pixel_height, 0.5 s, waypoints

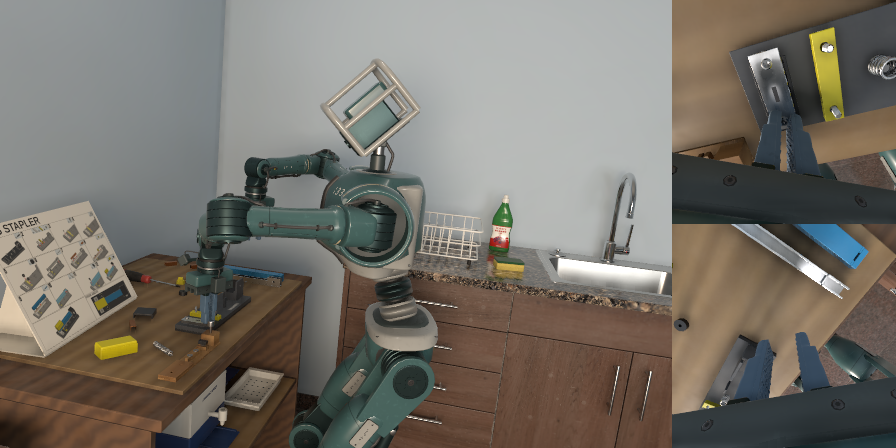R -221 394 1747, 0 100 0, 85 0 53, 25. L -275 531 1386, 0 100 0, 66 0 75, 8. Base. Camera 577, 2 19 98, 100 -9 0

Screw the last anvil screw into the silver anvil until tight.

R252235182 L207316046499545499515 B500500500
